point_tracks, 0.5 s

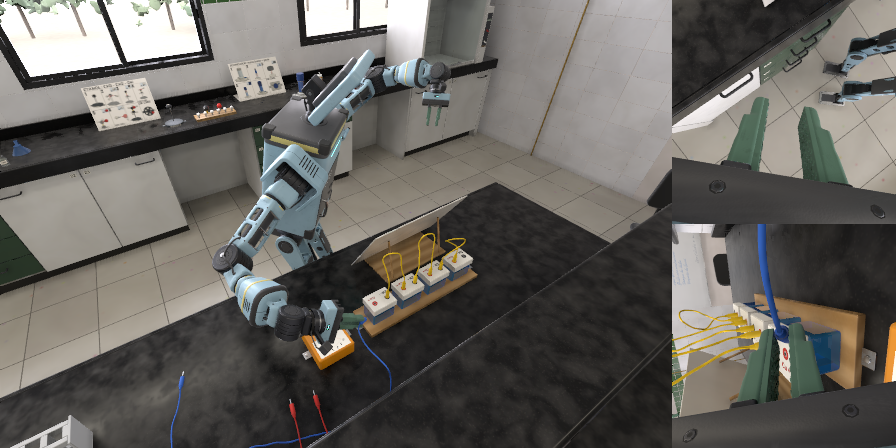R 64 278 961, 88 11 45, -26 93 28, 10. L 420 -441 1465, -11 98 18, -96 -16 24, 26. Base. Camera 956, -3 -78 -63
0: (319.5, 321.0, 0.906)
1: (358.9, 315.6, 0.957)
2: (356.0, 324.5, 0.965)
10: (435.9, 93.2, 1.443)
11: (425.8, 121.5, 1.470)
12: (436.7, 122.4, 1.459)
base: (0.000, 0.000, 0.000)

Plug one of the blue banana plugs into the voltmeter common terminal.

0: (298.4, 307.6, 0.927)
1: (335.3, 312.1, 0.984)
2: (333.9, 319.3, 0.979)
10: (435.8, 93.1, 1.443)
11: (425.8, 121.4, 1.470)
12: (436.6, 122.3, 1.459)
